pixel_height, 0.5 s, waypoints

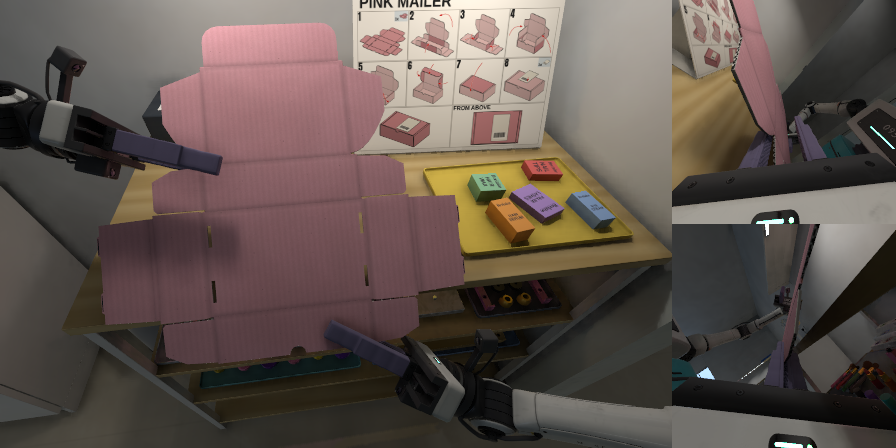R -1 420 182, -88 -39 28, -9 71 70, 3. L -155 258 330, 97 21 -11, 8 -74 -67, 40. Head -8 48. Camera 421, 0 74 67, 100 0 0

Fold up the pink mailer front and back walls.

R334329001499500500497 L224168160500500501460 E499496
